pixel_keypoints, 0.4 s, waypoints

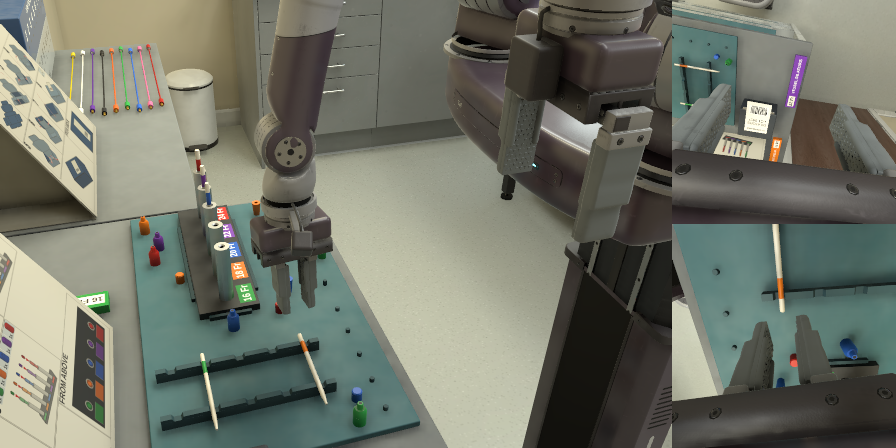R -54 101 879, 3 89 46, -92 21 -34, 24. L 163 -27 490, -1 85 53, 30 51 -81, 94. Base. Camera 644, 1 -84 -54

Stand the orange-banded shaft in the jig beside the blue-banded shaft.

R456545547477655532447665537 L748204502 B500500500
